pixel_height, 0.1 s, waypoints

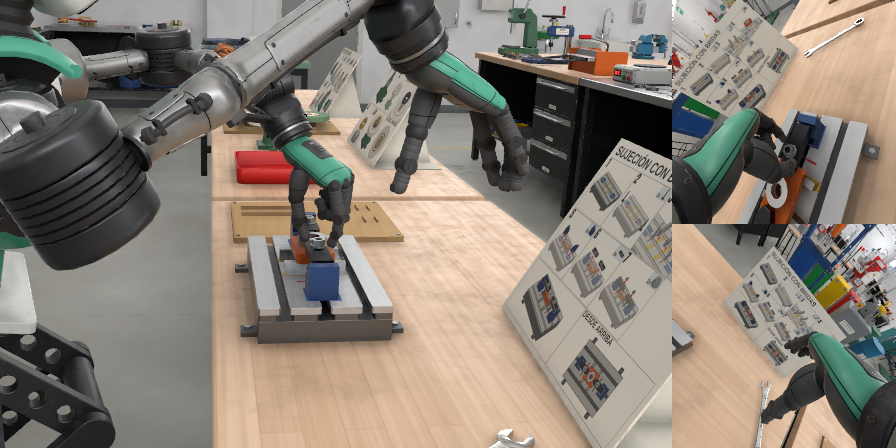R 124 179 813, -1 100 1, 92 0 40, 96, tips 15 -12 123, 21 106 124, 4 106 125, -13 107 122, -28 104 102. L -13 329 1100, 0 100 -1, -86 0 51, 17, tips 15 -25 124, 15 -70 126, 6 -43 73, -10 -40 64, -22 -40 58. Base. Camera 437, 1 27 96, 100 -4 0

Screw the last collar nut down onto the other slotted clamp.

R449178258499500499500 L318234108500426500499t500500500i500500500m500500500r500500501l500500502 B500500500
